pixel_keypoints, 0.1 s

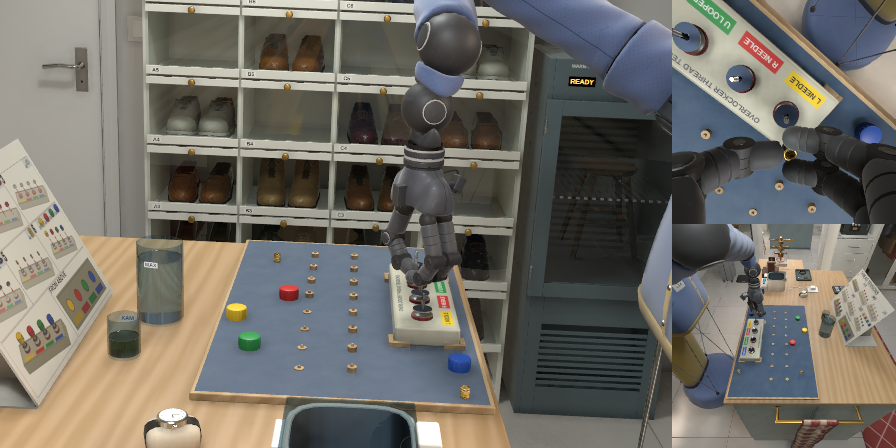R 122 83 1488, -4 96 29, 56 26 -79, 0, tips 0 -12 158, 15 8 160, -15 10 160. Camera 610, 4 -96 -29

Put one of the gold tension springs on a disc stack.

R586469503t500501499i500499500m500499499
